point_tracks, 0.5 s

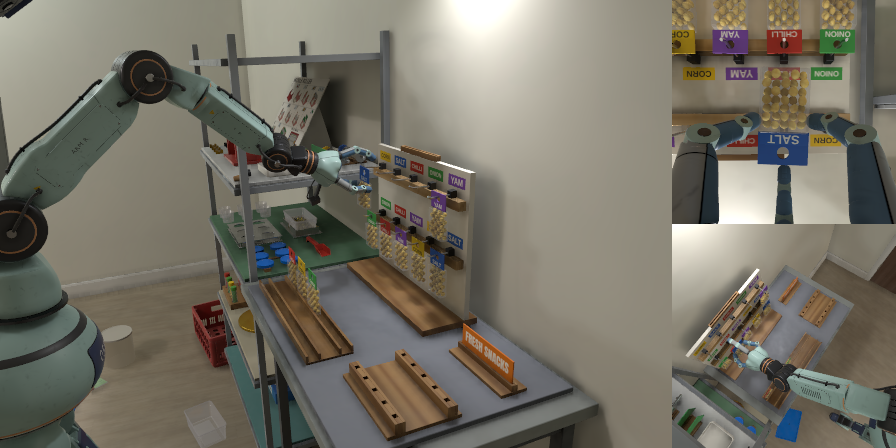R 73 -118 1347, 87 22 44, -16 -71 68, 73, tips 0 -38 147, 31 20 147, -51 30 147. Base. Camera 636, -4 -95 -31
0: (322.6, 166.1, 1.294)
1: (366.3, 190.0, 1.315)
2: (359.1, 167.0, 1.379)
3: (0.000, -0.038, 0.147)
4: (0.031, 0.020, 0.147)
5: (-0.051, 0.030, 0.147)
base: (0.000, 0.000, 0.000)

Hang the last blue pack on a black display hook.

0: (329.9, 165.4, 1.300)
1: (372.8, 187.1, 1.326)
2: (366.5, 167.9, 1.379)
3: (0.000, -0.033, 0.146)
4: (0.027, 0.014, 0.145)
